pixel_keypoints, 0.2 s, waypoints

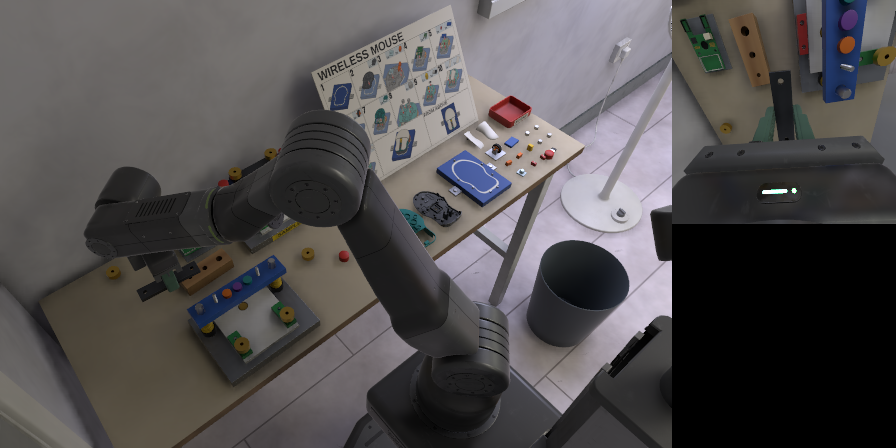R -309 100 997, 2 63 78, 56 64 -53, 25. Base. Camera 945, -2 -63 -77

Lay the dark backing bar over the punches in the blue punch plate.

R344510479358566474363577488 B500500500
